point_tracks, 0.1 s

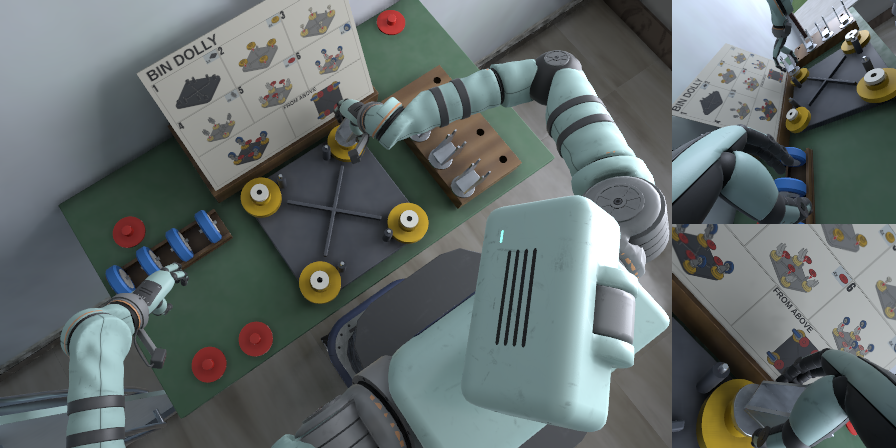R 31 -207 1089, -1 24 97, -57 -80 20, 47, tips 13 9 105, 20 69 106, 6 69 106. L -287 124 898, 0 26 97, -35 90 -24, 36, tips 13 -15 104, 20 -64 105, 6 -64 105. Base. Camera 1089, 0 -26 -96
0: (351.4, 100.2, 0.972)
1: (358.3, 138.8, 1.082)
2: (340.5, 114.9, 1.095)
3: (0.013, 0.009, 0.105)
4: (0.020, 0.069, 0.106)
5: (0.006, 0.069, 0.106)
10: (148.7, 282.7, 0.782)
11: (166.1, 307.5, 0.891)
12: (179.6, 278.1, 0.905)
13: (0.013, -0.015, 0.104)
14: (0.020, -0.064, 0.105)
15: (0.006, -0.064, 0.105)
base: (0.000, 0.000, 0.000)

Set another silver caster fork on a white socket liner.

0: (351.8, 98.3, 0.966)
1: (359.4, 138.2, 1.075)
2: (340.2, 112.6, 1.090)
3: (0.013, 0.006, 0.105)
4: (0.020, 0.072, 0.106)
5: (0.005, 0.072, 0.106)
10: (148.8, 282.7, 0.782)
11: (166.1, 307.6, 0.891)
12: (179.6, 278.0, 0.905)
14: (0.020, -0.063, 0.105)
